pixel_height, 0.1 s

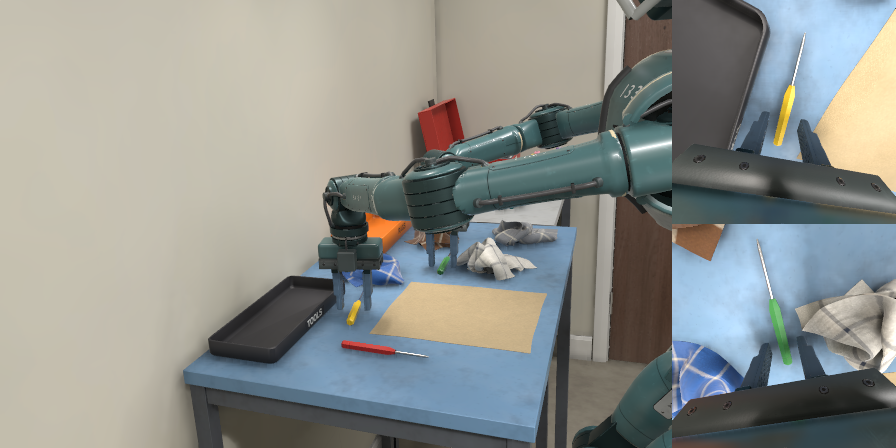R 197 477 1314, 0 100 -1, 94 0 -33, 36. L 0 472 1107, 0 100 0, 98 0 -21, 40. Base. Camera 499, -2 28 96, 100 7 0

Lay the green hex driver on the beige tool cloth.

R442261020500500500500 L353302026 B500500500
